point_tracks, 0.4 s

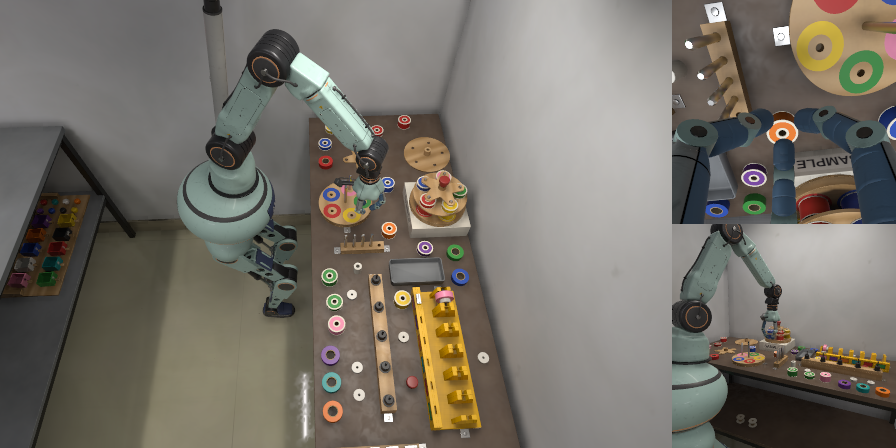R 96 -56 1395, -1 53 85, 57 -70 44, 20, tips 0 -18 146, 16 9 147, -15 9 146. Base. Camera 1290, 0 -54 -84
0: (367.9, 182.5, 1.293)
1: (361.8, 209.7, 1.386)
2: (368.6, 201.2, 1.403)
3: (0.000, -0.018, 0.146)
4: (0.016, 0.009, 0.147)
5: (-0.015, 0.009, 0.146)
base: (0.000, 0.000, 0.000)

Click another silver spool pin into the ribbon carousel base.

0: (374.9, 201.4, 1.260)
1: (368.4, 228.2, 1.353)
2: (375.1, 219.3, 1.371)
4: (0.015, 0.009, 0.147)
